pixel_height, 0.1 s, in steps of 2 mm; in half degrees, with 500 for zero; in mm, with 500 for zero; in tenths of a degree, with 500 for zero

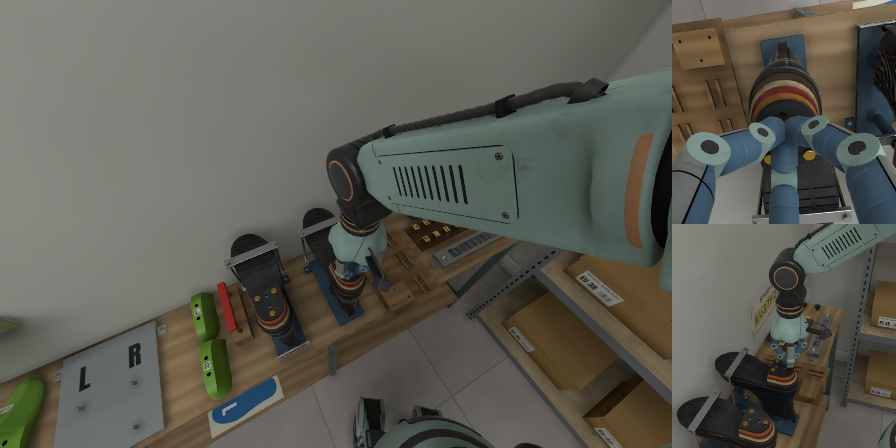R 35 457 234, 0 100 0, -98 0 19, 0, tips 0 -7 148, 6 4 148, -7 4 147. Base. Camera 1520, 0 80 60, 100 0 0

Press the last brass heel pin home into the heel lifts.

R353270523500500500500t500517490i480488485m519489486 B500500500
